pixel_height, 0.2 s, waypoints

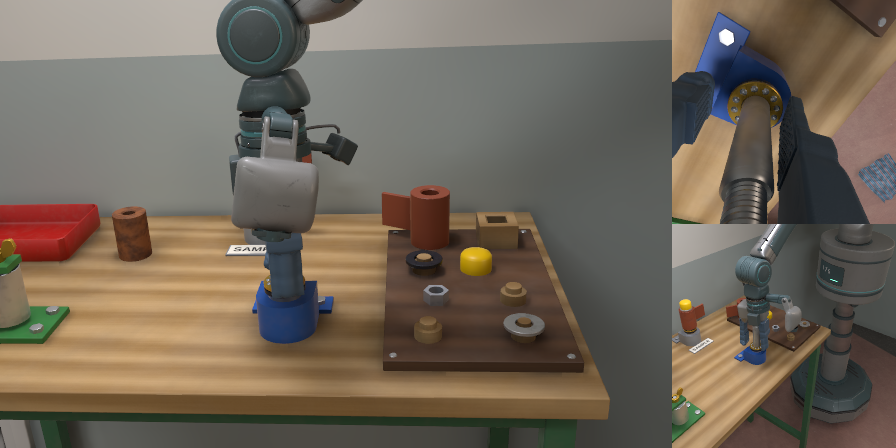R -66 344 672, 2 99 -10, 16 -10 -98, 55. Camera 399, -2 39 92, 100 5 0

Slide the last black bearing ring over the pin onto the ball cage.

R283255084500500500500
